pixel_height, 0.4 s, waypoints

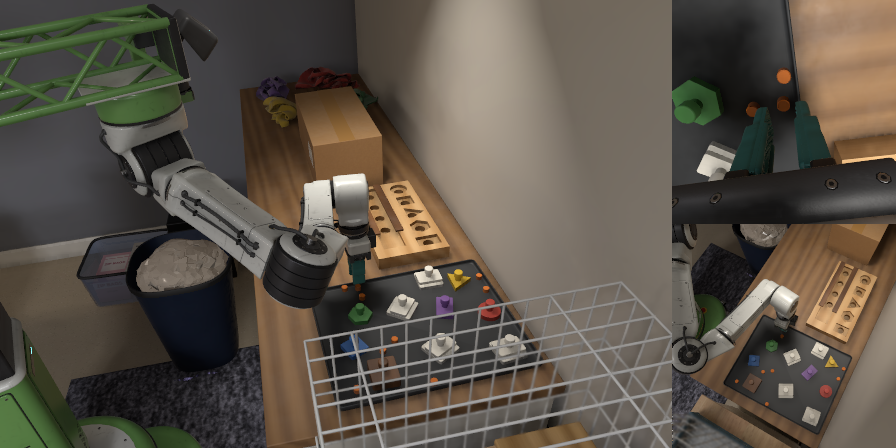R -10 800 944, 0 100 0, -23 0 97, 24. Base. Camera 852, -4 57 82, 100 7 0

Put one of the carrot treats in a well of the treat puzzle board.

R356281028500500500500 B500500500
